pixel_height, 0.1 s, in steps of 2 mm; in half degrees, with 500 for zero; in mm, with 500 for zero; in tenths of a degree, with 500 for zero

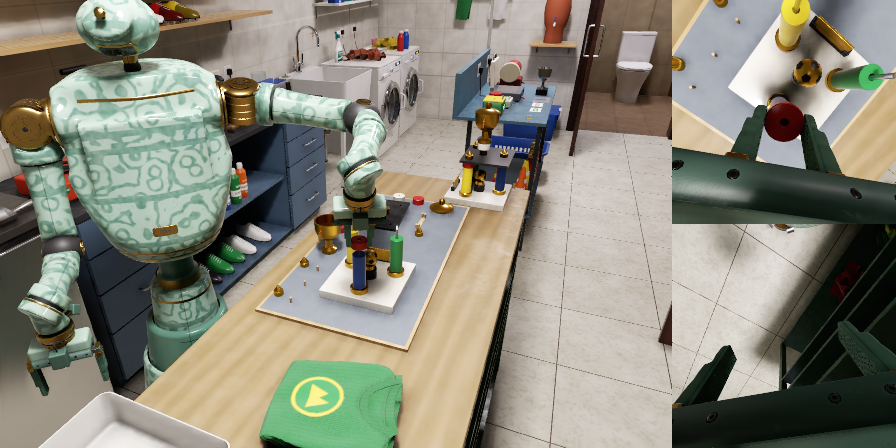R -595 774 770, 0 100 0, 95 0 32, 110. L 36 546 956, 0 95 30, 100 0 2, 37. Base. Camera 1581, -1 46 89, 100 3 0

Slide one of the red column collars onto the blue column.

R074380403 L358245510500500500488
